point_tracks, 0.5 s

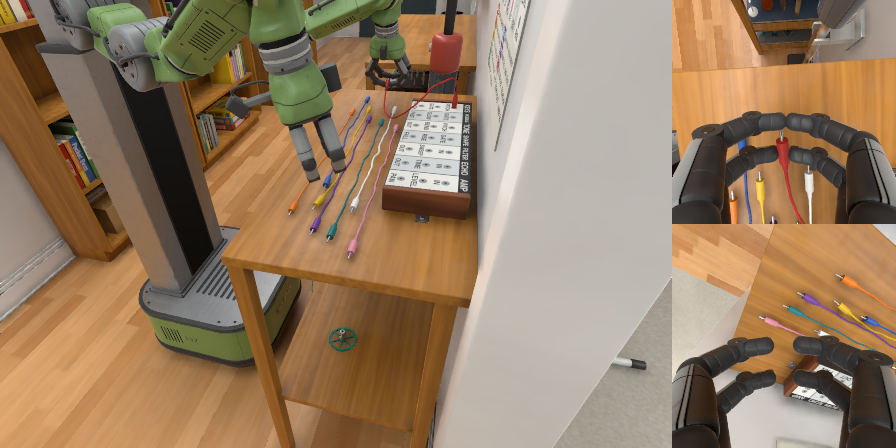R -18 -81 555, 24 73 64, -24 -59 77, 16, tips 18 -16 130, 18 16 131, -18 16 130, -18 -16 131. L 153 -405 1112, 15 57 81, 93 19 -31, 0, tips 18 8 130, 18 -5 130, -18 -12 131, -18 12 131. Base. Camera 1183, -4 -79 -61
0: (296.7, 87.0, 0.479)
1: (325.1, 173.1, 0.541)
2: (319.7, 160.9, 0.569)
3: (0.018, -0.016, 0.130)
4: (0.018, 0.016, 0.131)
5: (-0.018, 0.016, 0.130)
6: (-0.018, -0.016, 0.131)
10: (386.4, 42.7, 1.015)
11: (391.6, 82.4, 1.109)
12: (384.8, 81.9, 1.115)
13: (0.018, 0.008, 0.130)
14: (0.018, -0.005, 0.130)
15: (-0.018, -0.012, 0.131)
16: (-0.018, 0.012, 0.131)
base: (0.000, 0.000, 0.000)

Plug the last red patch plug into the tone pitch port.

0: (296.7, 87.0, 0.479)
1: (325.0, 173.0, 0.542)
2: (319.7, 160.8, 0.569)
3: (0.018, -0.017, 0.130)
6: (-0.018, -0.015, 0.131)
10: (385.7, 55.2, 1.034)
11: (391.0, 93.2, 1.128)
12: (384.3, 92.6, 1.134)
13: (0.018, 0.006, 0.129)
14: (0.018, -0.002, 0.129)
15: (-0.018, -0.009, 0.129)
16: (-0.018, 0.009, 0.129)
